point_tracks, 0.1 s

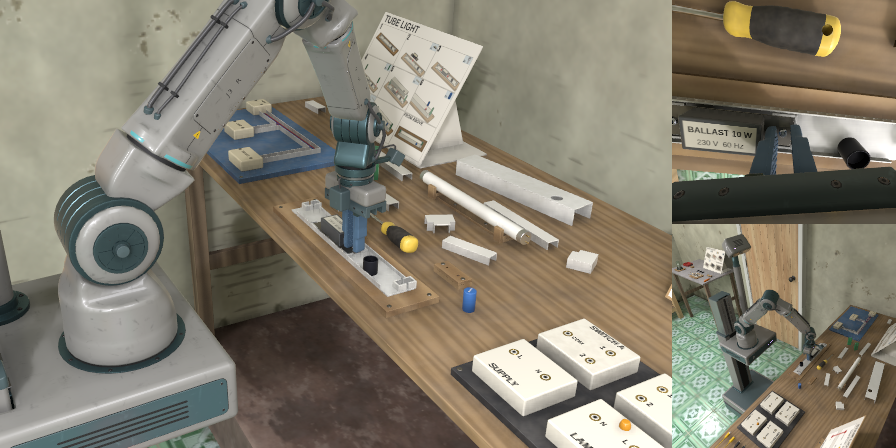R 32 32 1395, 0 90 44, 64 34 -69, 14. Base. Camera 1528, 1 -90 -44
0: (354.2, 178.8, 1.343)
1: (347.1, 237.9, 1.407)
2: (359.6, 244.7, 1.383)
base: (0.000, 0.000, 0.000)

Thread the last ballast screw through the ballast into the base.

0: (354.3, 179.1, 1.343)
1: (345.9, 238.7, 1.405)
2: (360.8, 244.4, 1.386)
